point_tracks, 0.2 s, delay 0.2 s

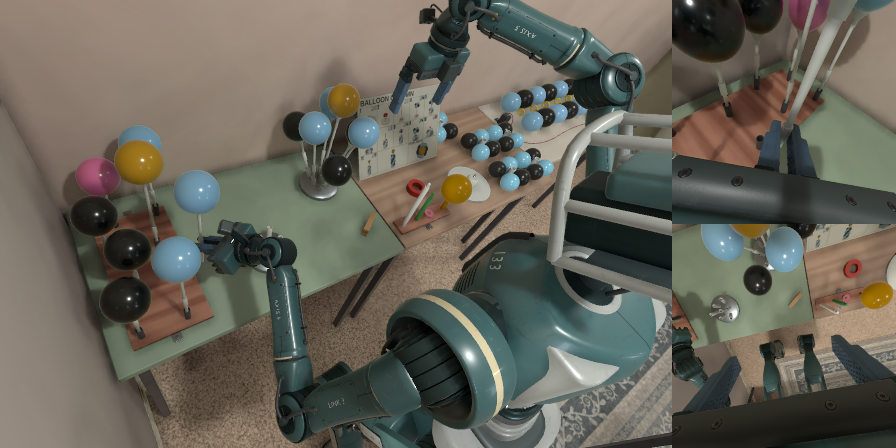R 167 -251 798, -23 58 78, 83 -30 47, 110. L -302 45 872, -89 -6 45, 36 -68 63, 10. Base. Camera 908, 23 -58 -78
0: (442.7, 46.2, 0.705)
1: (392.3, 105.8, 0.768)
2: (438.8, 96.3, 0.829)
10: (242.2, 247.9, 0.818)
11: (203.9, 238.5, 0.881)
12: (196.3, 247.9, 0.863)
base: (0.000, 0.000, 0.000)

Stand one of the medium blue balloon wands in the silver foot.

0: (442.8, 46.1, 0.704)
1: (392.4, 105.7, 0.768)
2: (438.9, 96.2, 0.829)
10: (279.7, 240.6, 0.835)
11: (244.9, 232.5, 0.911)
12: (238.1, 240.1, 0.896)
